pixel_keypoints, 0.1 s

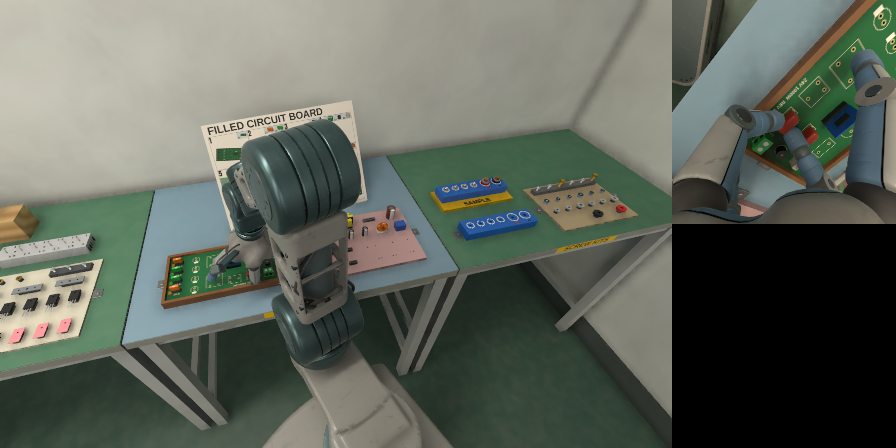R -199 114 784, -14 63 76, -24 -77 59, 7, tips 0 -12 158, 97 0 156, 0 13 158, -97 0 156. Base. Head -37 45. Camera 1436, 0 -70 -71

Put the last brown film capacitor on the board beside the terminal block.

R415525500418573503417563497t500498500i500500500m500501500r500500500 B500500500 E501500
